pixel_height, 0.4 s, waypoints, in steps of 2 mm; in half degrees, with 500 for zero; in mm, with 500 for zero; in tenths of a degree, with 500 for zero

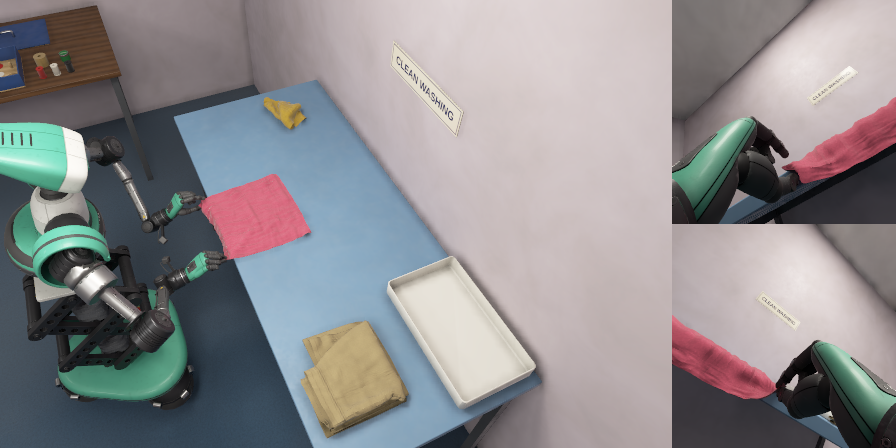R -372 1515 1071, 82 42 39, 38 -91 18, 0, tips 13 43 122, 17 51 123, 6 45 63, -10 43 56, -22 42 51. L -498 1517 1346, 89 20 42, -19 98 -9, 13, tips 15 -26 124, 15 -66 126, 6 -43 74, -10 -40 66, -21 -39 60. Base. Camera 2320, 2 77 63, 100 -2 0

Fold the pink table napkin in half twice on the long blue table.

R223258403t506526487i505474485m500500500r500500500l500500500 L199201402500500500492t500497500i500503500m500500499r500499500l501500500 B500500500
